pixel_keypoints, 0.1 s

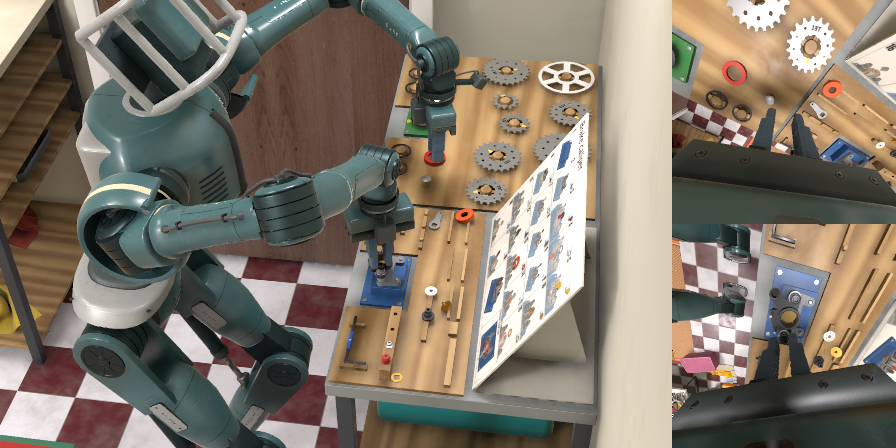R 77 60 1935, 5 74 67, 96 -22 17, 15. L 188 -138 2106, 4 74 67, 16 65 -74, 24. Base. Camera 1428, -5 -74 -67

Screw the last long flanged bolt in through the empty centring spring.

R541472500536557497551543502 L599311500
